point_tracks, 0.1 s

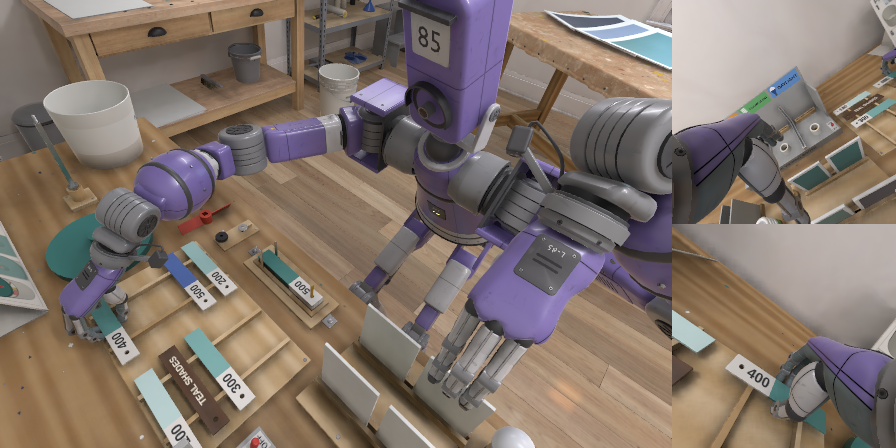R -408 181 646, -8 71 70, -69 46 -55, 27, tips 15 25 125, 24 67 126, 6 67 126, -10 40 66. L 140 116 370, -7 70 71, 69 -48 54, 96, tips 15 12 123, 21 -106 124, 4 -106 125, -13 -107 122. Base. Camera 632, 7 -71 -71
0: (80.1, 283.8, 0.563)
1: (120.9, 315.7, 0.659)
2: (93.4, 332.0, 0.633)
3: (0.015, 0.025, 0.125)
4: (0.024, 0.067, 0.126)
5: (0.006, 0.067, 0.126)
6: (-0.010, 0.040, 0.066)
10: (522.7, 262.7, 0.285)
11: (497.1, 302.2, 0.401)
12: (441.9, 376.0, 0.338)
13: (0.015, 0.012, 0.123)
14: (0.021, -0.106, 0.124)
15: (0.004, -0.106, 0.125)
16: (-0.013, -0.107, 0.122)
base: (0.000, 0.000, 0.000)

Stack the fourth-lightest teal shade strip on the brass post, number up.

0: (80.2, 283.9, 0.563)
1: (116.4, 318.5, 0.655)
2: (98.4, 329.1, 0.638)
3: (0.017, 0.040, 0.121)
4: (0.023, 0.061, 0.124)
5: (0.006, 0.061, 0.123)
6: (-0.010, 0.040, 0.063)
10: (522.7, 262.8, 0.285)
11: (497.1, 302.3, 0.401)
12: (441.8, 376.1, 0.338)
